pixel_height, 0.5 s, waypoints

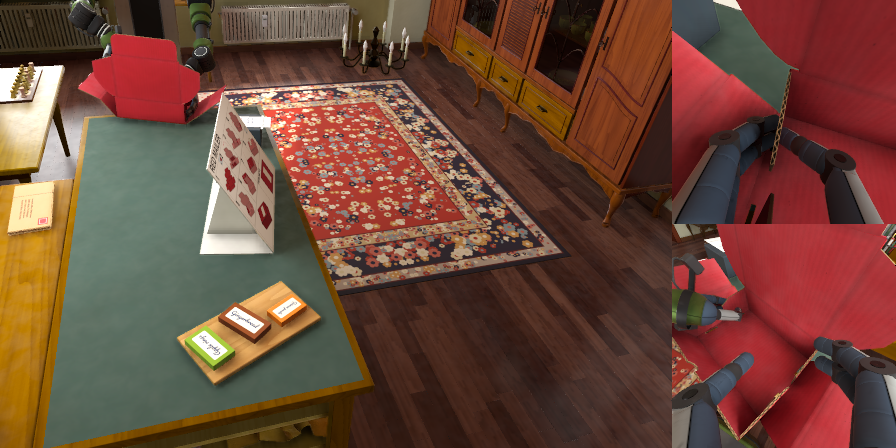R -715 784 1867, 48 59 -65, -67 -22 -70, 66, tips 0 -42 145, 12 40 147, -12 42 146. L -508 911 1806, 9 61 -79, -97 -12 -20, 0, tips 0 0 141, 12 -12 148, -12 -14 149. Base. Camera 942, 4 61 79, 100 -6 0

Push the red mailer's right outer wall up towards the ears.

R159076098499515508501t500500500i500501500m500500500 L183111028516507496500t500479487i500528485m500532484 B500499500
